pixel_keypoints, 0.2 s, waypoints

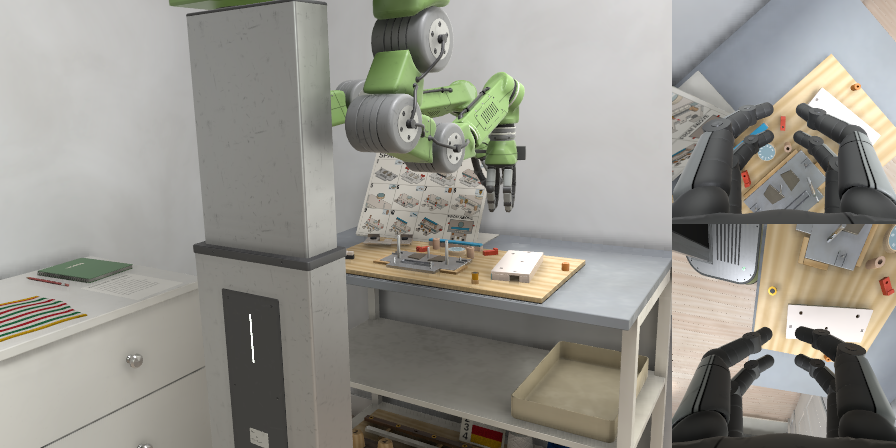R 383 -46 1499, 4 98 20, 36 -21 91, 25, tips 18 -20 147, 18 20 146, -18 20 146, -18 -20 146. L 433 -109 1741, 44 86 26, 20 19 -96, 24, tips 18 21 146, 18 -20 146, -18 -20 146, -18 20 146. Base. Camera 485, -5 -98 -21

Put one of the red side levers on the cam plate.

R663391499661472497664465501t500500500i500500500m500500500r500500500 L641379499662440497654436502t500500500i500499500m500499500r500500500 B500500500
